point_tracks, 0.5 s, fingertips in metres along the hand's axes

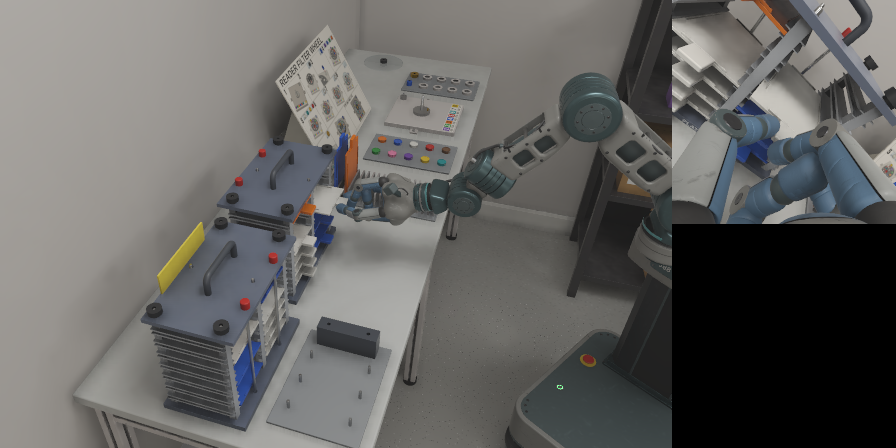R 25 -47 1362, -91 5 41, 31 -59 75, 22, tips 0 -19 159, -7 0 143, 0 22 157, 23 0 99. Base. Camera 951, 1 -79 -62
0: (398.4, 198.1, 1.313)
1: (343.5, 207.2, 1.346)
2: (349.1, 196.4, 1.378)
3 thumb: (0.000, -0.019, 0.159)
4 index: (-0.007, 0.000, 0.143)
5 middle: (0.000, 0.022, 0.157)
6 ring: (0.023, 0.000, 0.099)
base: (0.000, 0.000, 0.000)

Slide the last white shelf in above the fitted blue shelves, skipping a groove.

0: (381.4, 194.8, 1.322)
1: (328.4, 202.1, 1.361)
2: (332.2, 195.2, 1.381)
3 thumb: (0.000, -0.003, 0.152)
4 index: (0.004, 0.000, 0.152)
5 middle: (0.000, 0.002, 0.147)
6 ring: (0.023, 0.000, 0.098)
